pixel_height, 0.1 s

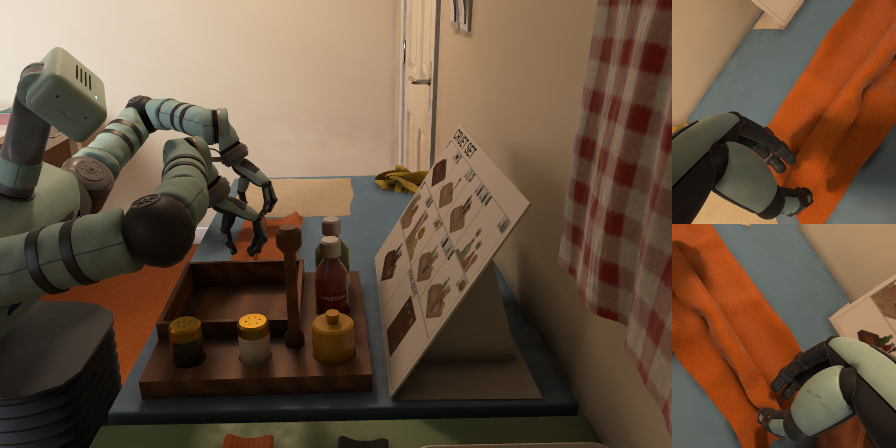R -188 444 997, -9 100 -2, 97 9 20, 19, tips 13 24 104, 18 54 105, 3 56 105. L -192 444 1211, -9 100 2, -98 -10 19, 25, tips 13 -20 105, 18 -57 105, 3 -59 105. Base. Camera 482, -1 37 93, 100 2 0

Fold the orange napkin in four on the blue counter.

R244248039500507497495t500502500i500499500m500499500 L256208039500494496495t500494498i500502500m500501500 B500500500
